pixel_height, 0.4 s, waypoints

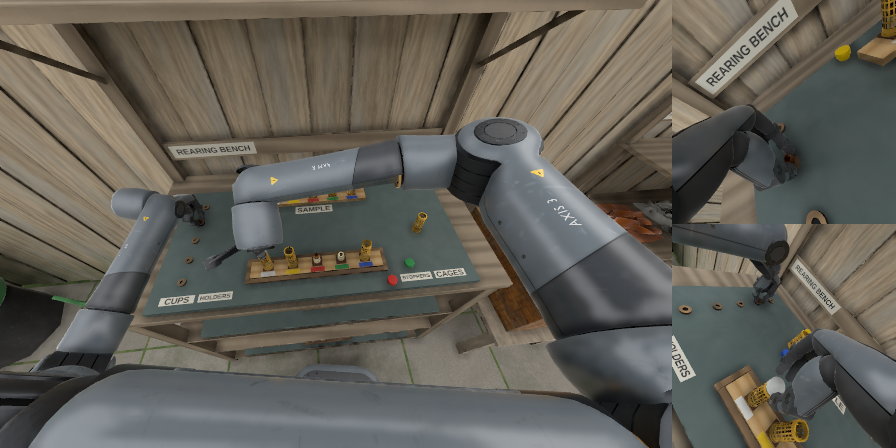R -193 486 291, -1 100 -1, -50 1 86, 26, tips 16 25 124, 25 67 125, 6 67 125, -13 42 56. L -457 584 457, 0 100 0, 11 0 -99, 2, tips 16 -32 124, 25 -59 125, 6 -44 75, -13 -40 67. Base. Head 3 53. Camera 621, 0 80 60, 100 0 0

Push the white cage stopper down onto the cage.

R260254140502500500512t500495500i501507500m500506500r500499509 L197219037500500500498t501491497i499508497m500500495r500500495 E501500
